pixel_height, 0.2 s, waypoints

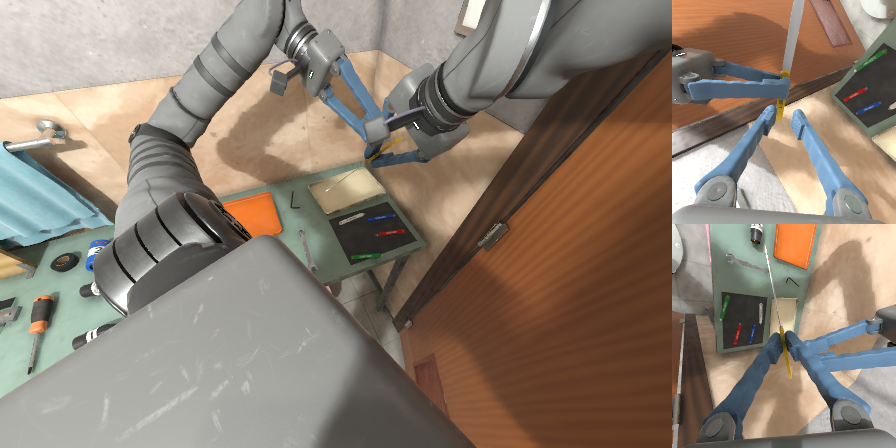R 74 247 355, -29 80 53, -58 -59 56, 3. L 70 222 406, 70 60 -39, -33 76 56, 24. Camera 638, 0 79 62, 100 0 0

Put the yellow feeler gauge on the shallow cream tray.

R375154391500500500497 L386137403495500494500
